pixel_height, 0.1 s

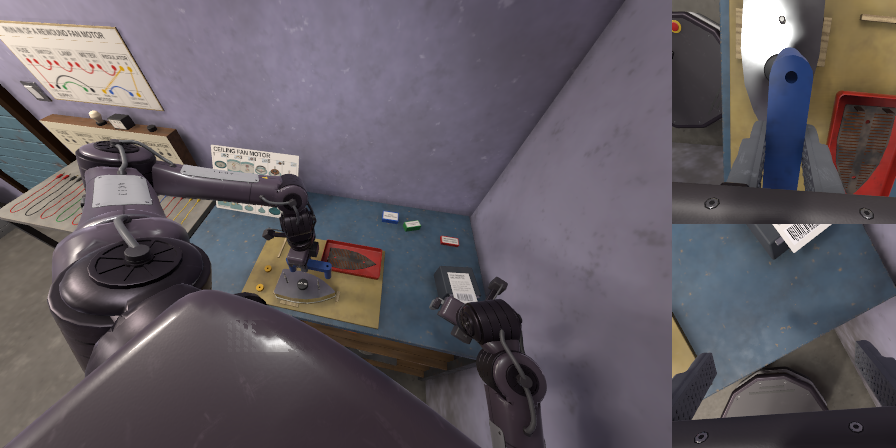R 306 601 170, 20 94 28, 81 0 -59, 110. L -94 628 345, 0 100 0, 21 0 98, 25. Head 36 51. Camera 838, 0 78 63, 100 0 0

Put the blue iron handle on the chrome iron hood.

R455319237 L295264209500500500475 E500500
